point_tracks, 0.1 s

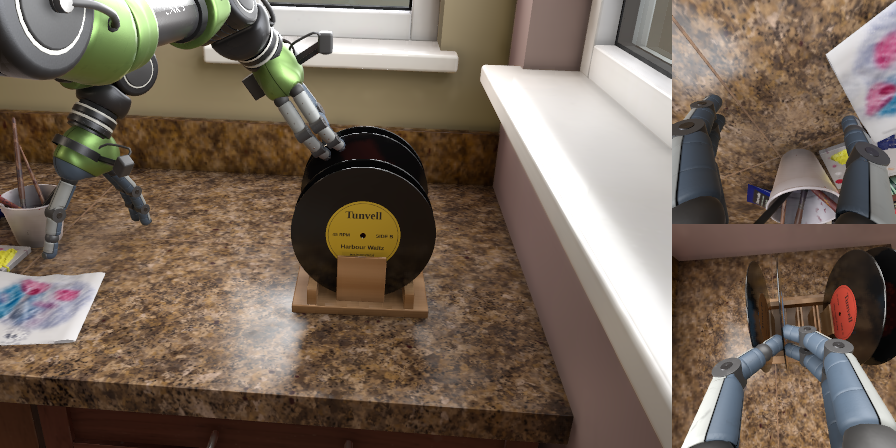R -9 -107 882, 56 76 33, -5 43 -90, 0, tips 0 -7 144, 12 6 146, -12 6 146. L -342 9 947, -2 90 43, -61 32 -72, 126, tips 0 75 145, 12 -74 147, -12 -74 147. Camera 454, 2 -90 -43
0: (275.5, 67.5, 0.843)
1: (328.7, 140.5, 0.891)
2: (327.8, 145.2, 0.873)
3: (0.000, -0.007, 0.144)
4: (0.012, 0.006, 0.146)
5: (-0.012, 0.006, 0.146)
10: (85.1, 149.5, 0.896)
11: (49.7, 246.9, 0.894)
12: (138.7, 213.1, 1.000)
13: (0.000, 0.075, 0.145)
14: (0.012, -0.074, 0.147)
15: (-0.012, -0.074, 0.147)

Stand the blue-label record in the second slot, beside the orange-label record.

0: (274.3, 65.6, 0.842)
1: (327.5, 138.8, 0.890)
2: (326.7, 143.5, 0.872)
3: (0.000, -0.009, 0.144)
4: (0.012, 0.008, 0.146)
5: (-0.012, 0.008, 0.146)
10: (85.0, 149.5, 0.895)
11: (49.6, 247.0, 0.894)
12: (138.7, 213.1, 0.999)
